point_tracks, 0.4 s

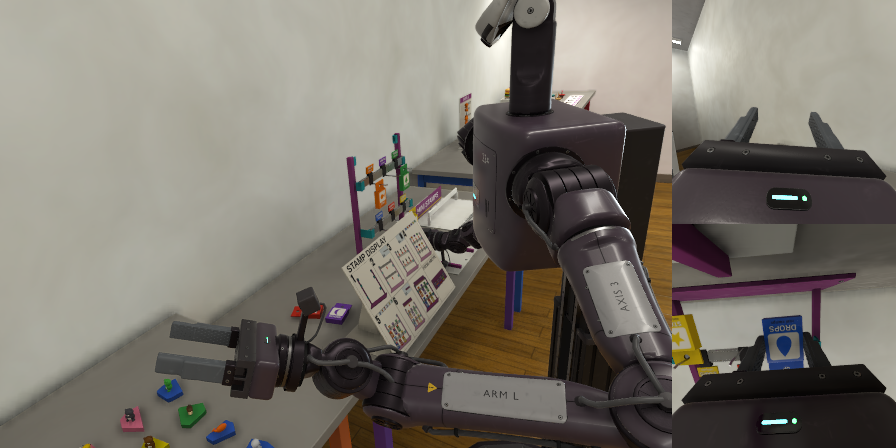R 245 64 1624, -79 3 61, -55 40 -74, 52. L -192 145 533, -96 -20 -20, -16 -20 97, 74. Base. Camera 800, -11 -91 -39
0: (432.9, 240.4, 1.551)
1: (406.6, 236.5, 1.650)
2: (397.9, 245.0, 1.597)
10: (273.1, 358.6, 0.557)
11: (180.4, 328.0, 0.578)
12: (165.7, 364.8, 0.487)
base: (0.000, 0.000, 0.000)

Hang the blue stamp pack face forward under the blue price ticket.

0: (430.7, 241.1, 1.555)
1: (404.3, 237.1, 1.654)
2: (395.8, 245.2, 1.602)
10: (273.2, 358.4, 0.557)
11: (180.5, 327.8, 0.578)
12: (165.9, 364.6, 0.487)
